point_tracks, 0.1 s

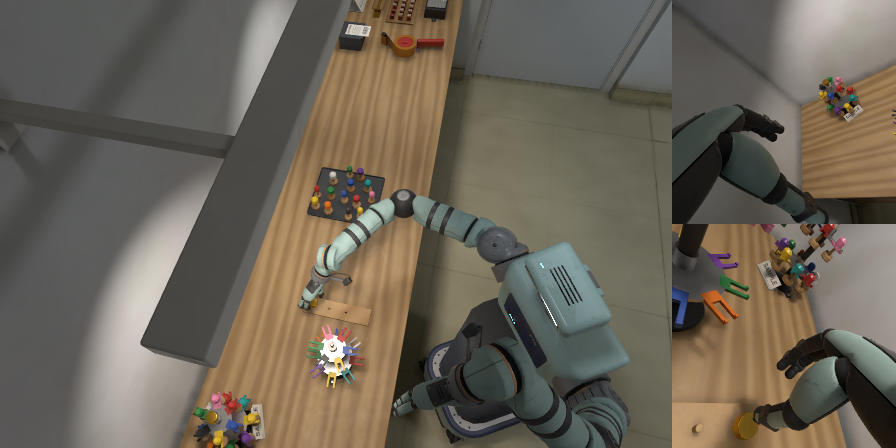R -71 253 1443, 6 50 87, -75 59 -29, 43, tips 13 11 105, 17 67 105, 3 67 105. L 158 316 798, 6 49 87, 95 -28 10, 81, tips 13 10 103, 18 -89 104, 3 -90 105. Base. Camera 1498, -6 -49 -87
0: (309.1, 286.8, 1.339)
1: (320.5, 294.3, 1.452)
2: (305.6, 306.8, 1.433)
3: (0.013, 0.011, 0.105)
4: (0.017, 0.067, 0.105)
5: (0.003, 0.067, 0.105)
10: (431.4, 386.9, 0.694)
11: (448.5, 389.4, 0.803)
12: (396.4, 407.5, 0.793)
13: (0.013, 0.010, 0.103)
14: (0.018, -0.089, 0.104)
15: (0.003, -0.090, 0.105)
base: (0.000, 0.000, 0.000)

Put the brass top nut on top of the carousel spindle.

0: (308.1, 284.9, 1.381)
1: (318.4, 291.4, 1.495)
2: (305.8, 305.4, 1.473)
3: (0.013, 0.010, 0.105)
10: (431.5, 387.1, 0.694)
11: (448.6, 389.5, 0.803)
12: (396.5, 407.6, 0.793)
